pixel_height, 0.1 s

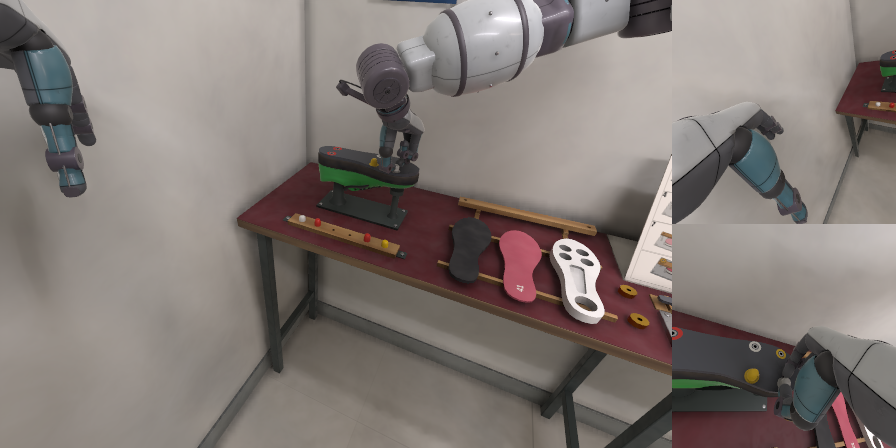R 159 337 713, 1 100 0, 74 0 67, 5, tips 24 39 133, 27 73 136, 9 56 79. L -294 162 352, 0 100 0, 51 0 -86, 119, tips 21 13 152, 30 -130 154, 6 -130 154. Base. Camera 497, 2 58 82, 100 -4 0

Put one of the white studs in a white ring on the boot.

R396168161499438501501t500499500i500501500m500500500 L074153336500500500500 B500500500
